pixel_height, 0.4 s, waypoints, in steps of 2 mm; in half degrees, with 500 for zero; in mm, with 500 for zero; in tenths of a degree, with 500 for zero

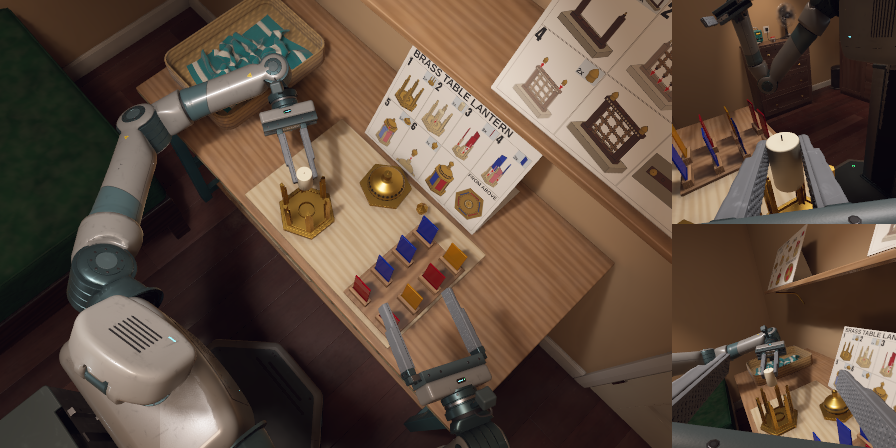R 150 969 228, -34 7 94, 88 36 29, 128. L -72 1151 575, 27 30 -92, -96 0 -28, 36. Base. Camera 2166, 0 93 37, 100 0 0

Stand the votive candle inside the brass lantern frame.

R417303599 L303191471495511500493 B500500500
